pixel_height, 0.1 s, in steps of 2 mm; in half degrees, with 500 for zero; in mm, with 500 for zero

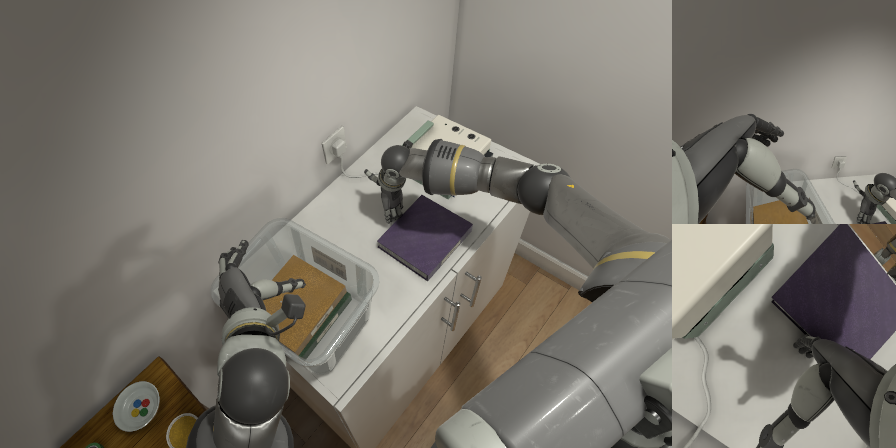R -8 933 751, -58 62 54, 46 79 -42, 81, tips 13 -31 89, 18 110 90, 3 111 91, -10 111 88, -25 104 71. L -164 533 315, 31 60 73, 82 22 -53, 81, tips 13 10 103, 18 -89 104, 3 -89 105, -11 -90 102, -24 -88 86. Camera 1798, -11 81 58, 99 13 0

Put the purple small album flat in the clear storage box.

R384196433500500500500t500499500i500500500m500500500r500500500l500501498 L269265632
